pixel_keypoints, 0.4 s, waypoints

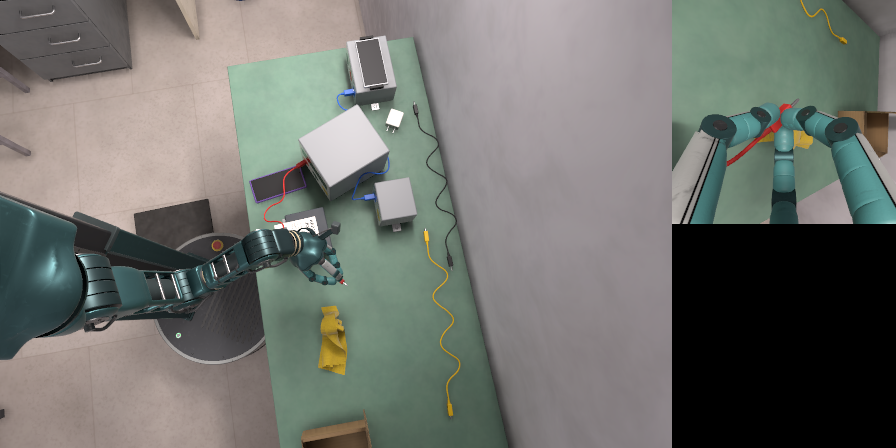R 0 129 1088, 60 59 55, -27 79 -55, 6, tips 0 -13 155, 5 3 151, -12 7 155. Base. Camera 1253, 0 -19 -98

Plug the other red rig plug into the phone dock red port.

R435462442471513427468522430t500506498i500500500m508496497 B500500501
